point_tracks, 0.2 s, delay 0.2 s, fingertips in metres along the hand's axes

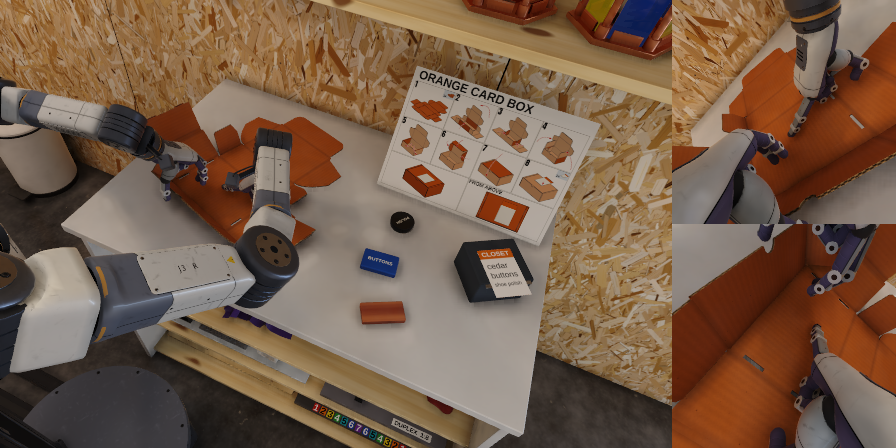R -173 -21 1076, 20 79 58, -72 -28 64, 72, tips 16 15 107, 27 160 63, 6 44 74, -10 40 66, -21 39 60. L -348 -85 1034, -15 69 71, -64 48 -60, 76, tips 15 -1 124, 23 -92 125, 6 -92 125, -10 -40 66, -22 -39 59. Base. Camera 823, 8 -64 -77
0: (246.7, 170.9, 1.006)
1: (274.5, 219.4, 1.046)
2: (250.9, 209.1, 1.105)
3 thumb: (0.016, 0.015, 0.107)
4 index: (0.027, 0.160, 0.063)
5 middle: (0.006, 0.044, 0.074)
6 ring: (-0.010, 0.040, 0.066)
7 little: (-0.021, 0.039, 0.060)
10: (178.5, 143.5, 0.949)
11: (165.3, 195.1, 1.006)
12: (200.5, 177.2, 1.063)
13 thumb: (0.015, -0.001, 0.124)
14 index: (0.023, -0.092, 0.125)
15 middle: (0.006, -0.092, 0.125)
16 ring: (-0.010, -0.040, 0.066)
17 little: (-0.022, -0.039, 0.059)
base: (0.000, 0.000, 0.000)

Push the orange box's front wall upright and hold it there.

0: (247.1, 173.6, 1.017)
1: (275.1, 221.8, 1.051)
2: (253.1, 212.9, 1.111)
3 thumb: (0.015, 0.016, 0.107)
4 index: (0.029, 0.157, 0.076)
7 little: (-0.021, 0.040, 0.059)
10: (191.3, 145.8, 0.983)
11: (178.0, 195.7, 1.039)
12: (211.4, 178.3, 1.097)
15 middle: (0.006, -0.092, 0.126)
16 ring: (-0.010, -0.041, 0.066)
17 little: (-0.021, -0.039, 0.059)
